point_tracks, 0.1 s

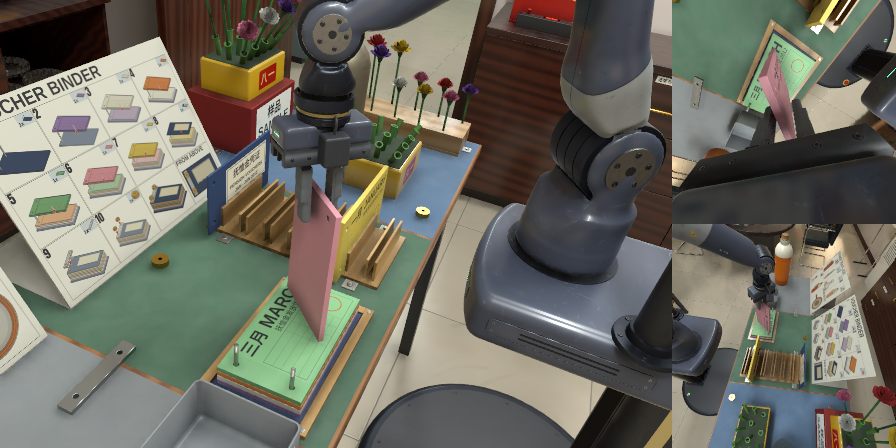R -24 -20 717, -7 86 51, 90 -16 40, 26. Base. Camera 621, 11 -81 -58
0: (322.0, 117.6, 0.657)
1: (299.6, 210.4, 0.708)
2: (332.7, 205.0, 0.727)
base: (0.000, 0.000, 0.000)

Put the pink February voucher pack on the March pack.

0: (333.3, 132.3, 0.633)
1: (300.8, 213.5, 0.705)
2: (334.0, 208.0, 0.723)
